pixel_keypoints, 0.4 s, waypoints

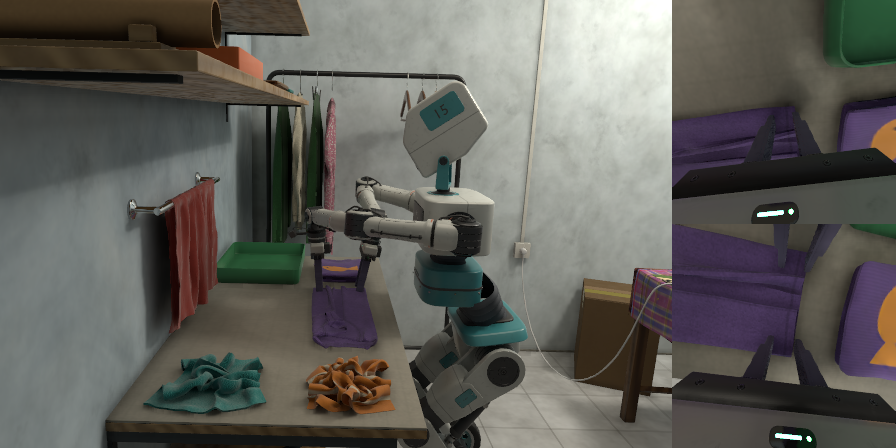R 84 224 1900, -22 95 21, -3 -22 98, 38. L -60 223 1893, 5 98 20, -4 -20 98, 32. Base. Camera 1349, 3 -98 -20

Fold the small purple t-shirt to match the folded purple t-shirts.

R530547497523598497522590497 L481545499482588502482597496 B500500500
